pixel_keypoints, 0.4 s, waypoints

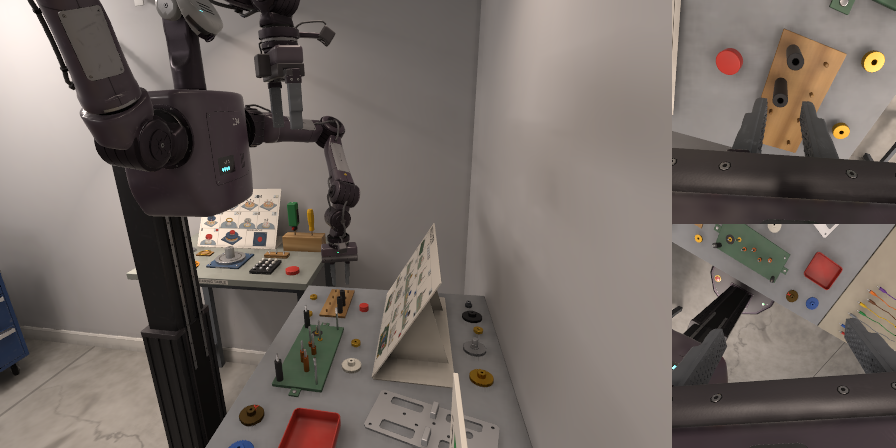R -91 -189 672, 5 95 30, 40 26 -88, 110. L 15 180 1163, 5 95 30, -100 6 -2, 30. Base. Camera 622, -5 -95 -30

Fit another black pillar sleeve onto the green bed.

R444240498 L504532509498585509512584509
